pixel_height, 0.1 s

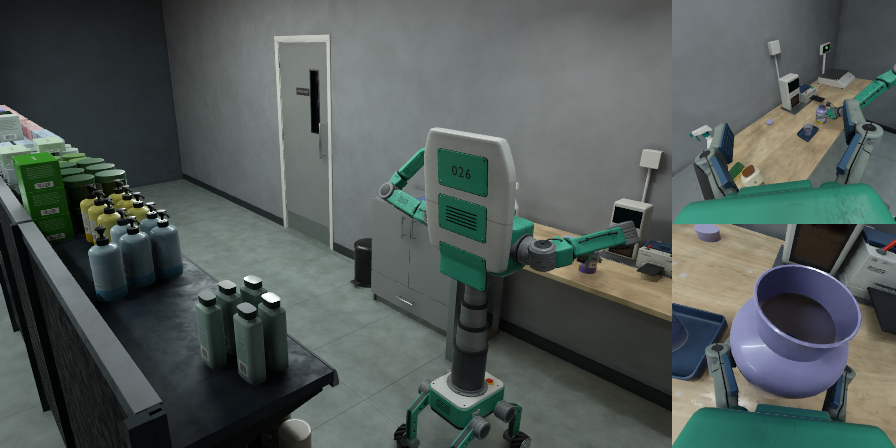R 1270 1042 2295, 64 50 58, 67 0 -74, 84. L 719 549 2571, 99 14 -9, -9 -7 -99, 116. Base. Camera 1109, 0 34 94, 100 1 0

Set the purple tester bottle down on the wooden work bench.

R589257067500500500530 L474151560 B500500500
